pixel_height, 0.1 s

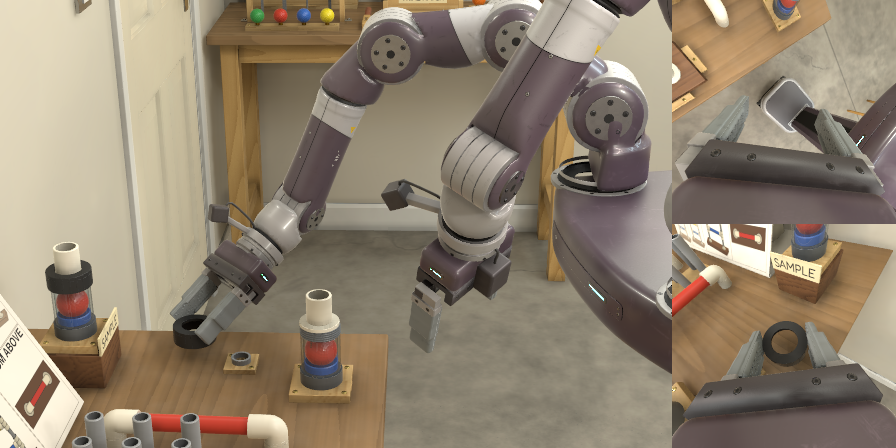R -212 740 1380, -65 57 -50, -61 0 79, 59. L 118 573 1086, -6 90 43, 71 -26 65, 94. Camera 789, -1 40 92, 100 2 0

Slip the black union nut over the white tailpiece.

R203292096500498499490 L454310216500500500500
